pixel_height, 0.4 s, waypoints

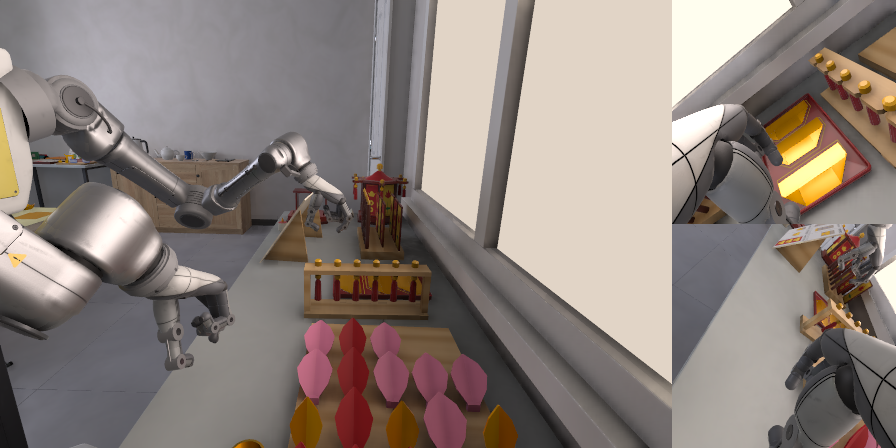R -185 309 422, 17 98 -7, 28 2 96, 26, tips 15 21 122, 17 80 124, 7 47 80, -11 44 72. L -17 262 875, -4 100 0, -100 -4 2, 27, tips 15 -21 122, 17 -80 124, 7 -47 80, -11 -43 72. Base. Camera 412, 1 27 96, 100 -2 0

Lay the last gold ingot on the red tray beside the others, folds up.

done
